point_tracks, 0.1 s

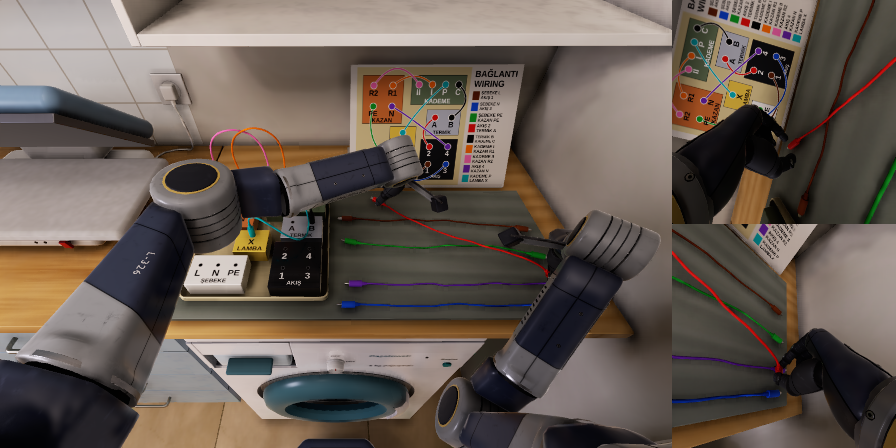R 412 96 574, 24 72 65, 42 -68 60, 0, tips 16 37 124, 16 59 126, 7 45 63, -10 43 56, -22 42 51. L 114 -66 722, -30 46 84, -57 61 -54, 12, tips 15 -28 124, 15 -66 125, 7 -44 74, -10 -40 66, -21 -39 59. Base. Head 0 48. Camera 1454, 0 -67 -75
0: (568.9, 228.3, 0.496)
1: (552.2, 277.6, 0.567)
2: (552.1, 269.2, 0.580)
3: (0.016, 0.037, 0.124)
4: (0.016, 0.059, 0.126)
5: (0.007, 0.045, 0.063)
6: (-0.010, 0.043, 0.056)
7: (-0.022, 0.042, 0.051)
10: (408.0, 164.4, 0.621)
11: (379.6, 199.4, 0.713)
12: (386.1, 191.8, 0.730)
13: (0.015, -0.028, 0.124)
14: (0.015, -0.066, 0.125)
15: (0.007, -0.044, 0.074)
16: (-0.010, -0.040, 0.066)
17: (-0.021, -0.039, 0.059)
base: (0.000, 0.000, 0.000)
head: (0.000, 0.839)

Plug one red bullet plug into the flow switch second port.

0: (568.7, 228.2, 0.496)
1: (552.0, 277.3, 0.568)
2: (551.9, 269.2, 0.580)
3: (0.017, 0.049, 0.120)
4: (0.018, 0.048, 0.122)
6: (-0.011, 0.043, 0.056)
7: (-0.021, 0.041, 0.051)
10: (409.3, 165.5, 0.624)
11: (379.6, 199.2, 0.716)
12: (386.2, 191.7, 0.733)
